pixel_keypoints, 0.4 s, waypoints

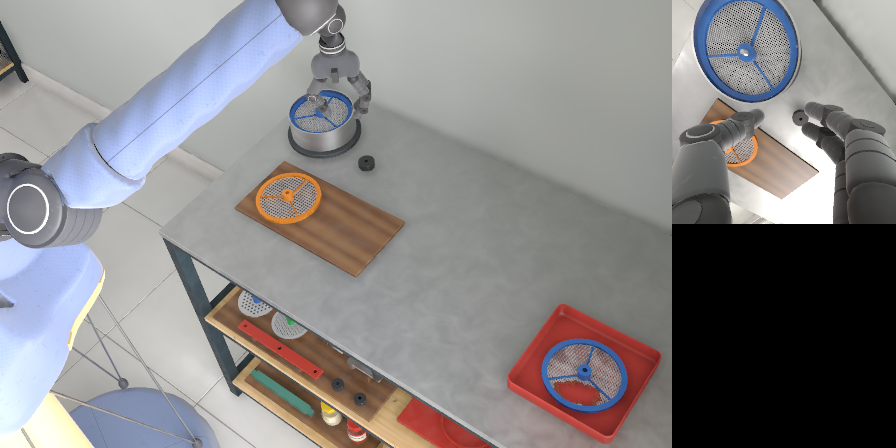R 15 -279 1972, 12 64 76, 99 -7 -10, 51, tips 0 -37 176, 15 36 178, -15 36 178. Base. Camera 1458, -12 -65 -75

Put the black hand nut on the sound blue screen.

R519310497510367497539365496t500500500i500499500m500499500 B500500500
